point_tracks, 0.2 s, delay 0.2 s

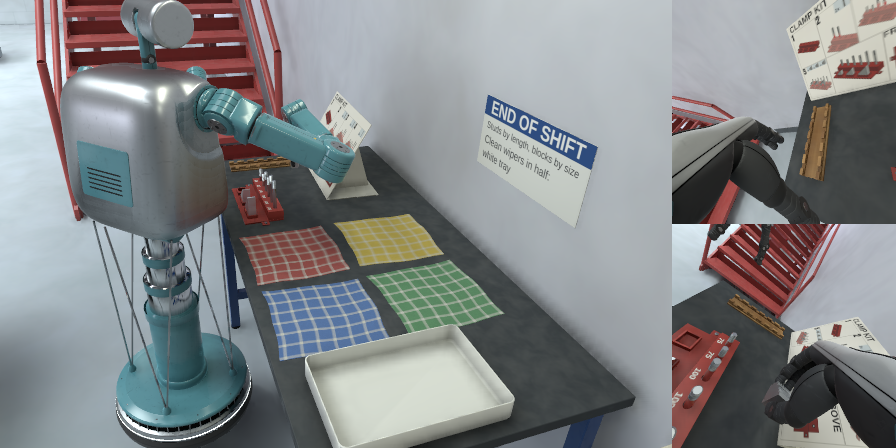R -141 -214 1775, -2 87 49, -1 -49 87, 25, tips 16 25 124, 21 65 125, 4 66 125. L -406 -348 1921, -2 87 49, -44 43 -79, 96, tips 15 12 123, 21 -106 124, 4 -106 125. Base. Camera 834, 2 -87 -49
0: (292.0, 124.8, 1.716)
1: (292.5, 161.8, 1.755)
2: (293.3, 156.7, 1.794)
3: (0.016, 0.025, 0.124)
4: (0.021, 0.065, 0.125)
5: (0.004, 0.066, 0.125)
10: (220.5, 94.8, 1.862)
11: (213.4, 132.2, 1.875)
12: (232.8, 123.0, 1.966)
13: (0.015, 0.012, 0.123)
14: (0.021, -0.106, 0.124)
15: (0.004, -0.106, 0.125)
base: (0.000, 0.000, 0.000)

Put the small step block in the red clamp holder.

0: (271.3, 121.4, 1.736)
1: (272.9, 157.2, 1.782)
2: (272.4, 153.8, 1.808)
3: (0.017, 0.041, 0.120)
4: (0.021, 0.054, 0.122)
5: (0.004, 0.061, 0.124)
10: (220.5, 94.8, 1.862)
11: (213.3, 132.2, 1.875)
12: (232.7, 123.0, 1.966)
